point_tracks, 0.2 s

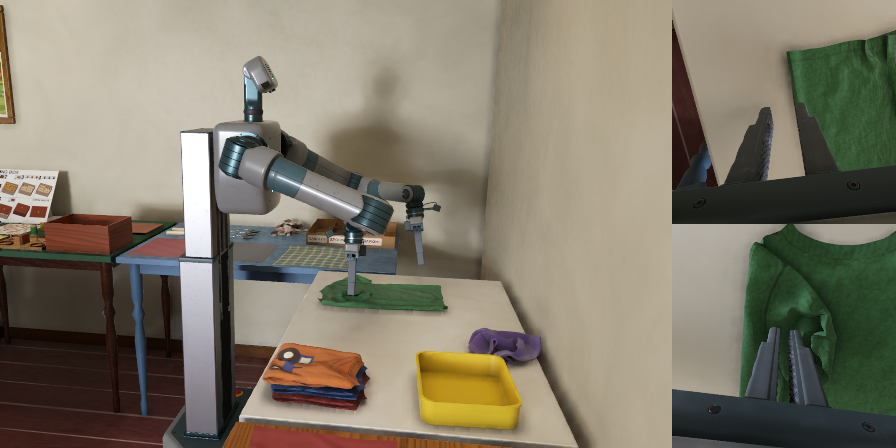R 53 229 1930, -4 100 2, 10 -1 99, 10. L 320 142 2122, 10 99 -10, -16 -8 -98, 26. Base. Camera 1472, 2 -97 -22
0: (351.8, 255.0, 1.928)
1: (350.1, 290.6, 1.915)
2: (350.7, 289.4, 1.945)
10: (416.3, 229.1, 2.134)
11: (420.0, 260.6, 2.099)
12: (420.1, 260.8, 2.145)
base: (0.000, 0.000, 0.000)

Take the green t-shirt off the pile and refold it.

0: (352.2, 257.7, 1.946)
1: (350.4, 292.9, 1.932)
2: (351.1, 291.8, 1.962)
10: (406.6, 225.5, 2.170)
11: (408.9, 256.8, 2.141)
12: (409.1, 256.5, 2.188)
